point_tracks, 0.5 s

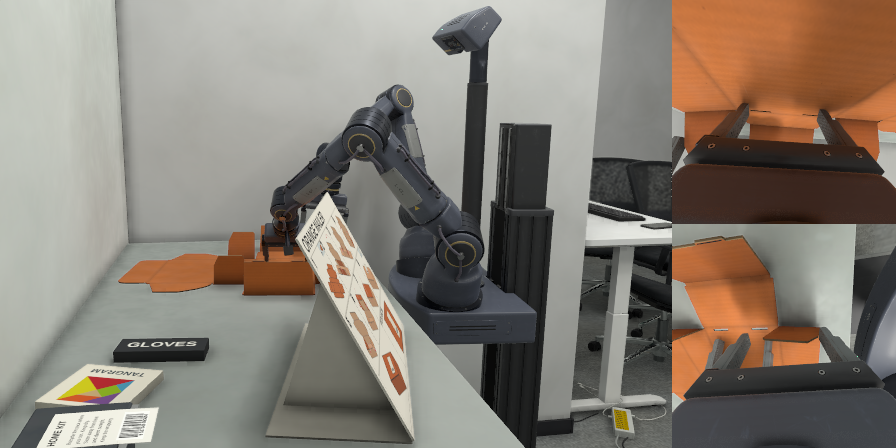R -40 31 1715, -13 97 18, 99 12 6, 100. L -135 89 1681, -4 62 78, -100 0 -6, 99. Base. Camera 422, 1 -98 -19
0: (326.4, 192.0, 1.693)
1: (299.5, 231.4, 1.711)
2: (341.9, 236.6, 1.719)
10: (285.1, 228.4, 1.587)
11: (264.1, 255.3, 1.677)
12: (307.6, 255.1, 1.684)
base: (0.000, 0.000, 0.000)

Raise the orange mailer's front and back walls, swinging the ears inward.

0: (300.1, 180.9, 1.685)
1: (275.7, 221.9, 1.704)
2: (318.3, 225.0, 1.710)
10: (285.7, 232.5, 1.593)
11: (264.8, 259.5, 1.683)
12: (308.2, 259.1, 1.690)
